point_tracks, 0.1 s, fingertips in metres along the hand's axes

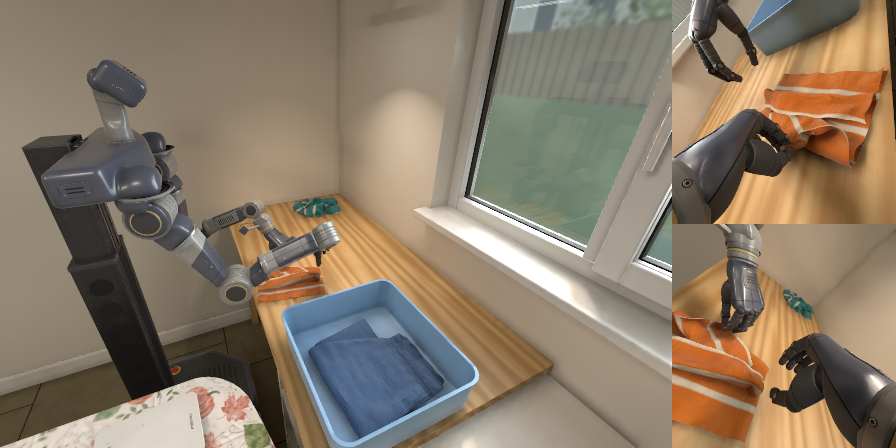R -67 123 1125, -3 77 64, -15 -63 76, 38, tips 15 20 124, 21 73 126, 4 73 125, -12 74 122, -27 75 109. L -220 154 1233, -1 88 47, -91 -20 36, 0, tips 18 -45 122, 21 -56 125, 4 -57 125, -13 -51 121, -27 -52 109. Base. Camera 1542, 0 -89 -46
0: (316.4, 232.0, 1.048)
1: (317.4, 262.8, 1.102)
2: (315.8, 251.3, 1.147)
3 thumb: (0.015, 0.020, 0.124)
4 index: (0.021, 0.073, 0.126)
5 middle: (0.004, 0.073, 0.125)
6 ring: (-0.012, 0.074, 0.122)
7 little: (-0.027, 0.075, 0.109)
10: (277.3, 235.6, 1.176)
11: (277.5, 261.1, 1.236)
12: (281.8, 262.3, 1.229)
13 thumb: (0.018, -0.045, 0.122)
14 index: (0.021, -0.056, 0.125)
15 middle: (0.004, -0.057, 0.125)
16 ring: (-0.013, -0.051, 0.121)
17 little: (-0.027, -0.052, 0.109)
base: (0.000, 0.000, 0.000)

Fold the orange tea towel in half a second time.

0: (316.5, 232.1, 1.048)
1: (317.5, 262.9, 1.103)
2: (315.8, 251.3, 1.147)
4 index: (0.021, 0.074, 0.125)
6 ring: (-0.013, 0.073, 0.122)
7 little: (-0.027, 0.076, 0.109)
10: (277.2, 234.1, 1.166)
11: (276.7, 259.6, 1.227)
12: (280.9, 261.1, 1.219)
13 thumb: (0.018, -0.065, 0.112)
14 index: (0.020, -0.041, 0.119)
15 middle: (0.004, -0.049, 0.121)
16 ring: (-0.013, -0.052, 0.121)
17 little: (-0.027, -0.053, 0.109)
